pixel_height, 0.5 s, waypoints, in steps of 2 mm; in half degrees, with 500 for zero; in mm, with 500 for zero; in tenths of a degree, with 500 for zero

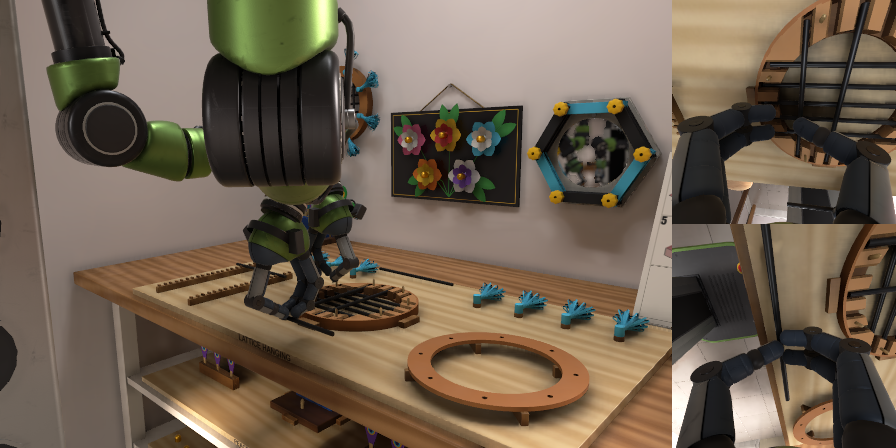R -73 255 727, 8 99 7, 72 -10 69, 0, tips 0 -9 129, 12 5 131, -12 5 131. L -20 253 920, -6 100 8, 63 10 -77, 17, tips 0 18 129, 12 -16 131, -12 -16 131. Base. Camera 1048, 0 17 99, 100 2 0

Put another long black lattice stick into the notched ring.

R311297402498561503500t500516489i500486490m500486490 L288265398509585504499t500500500i500500500m500500500 B500500500
